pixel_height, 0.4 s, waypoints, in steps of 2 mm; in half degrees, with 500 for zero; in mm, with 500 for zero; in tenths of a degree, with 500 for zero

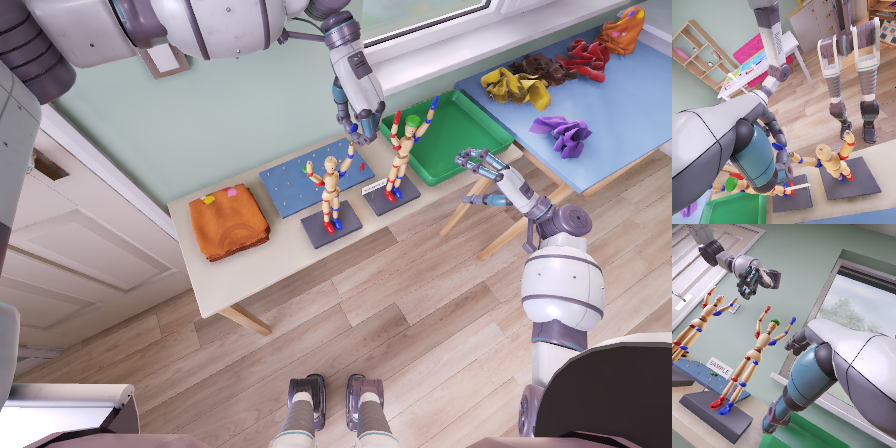R 357 613 468, -66 50 56, -38 -87 33, 119, tips 21 -14 152, 30 130 154, 6 130 154. L 42 431 445, 1 100 1, -63 0 78, 0, tips 24 -41 133, 29 -67 136, 8 -56 79. Base. Camera 1508, 0 88 47, 100 0 0

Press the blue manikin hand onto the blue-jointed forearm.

R465179447t500500500i500500500m500500500 L355136538497496499499t501493497i501508496m500500501 B500500500
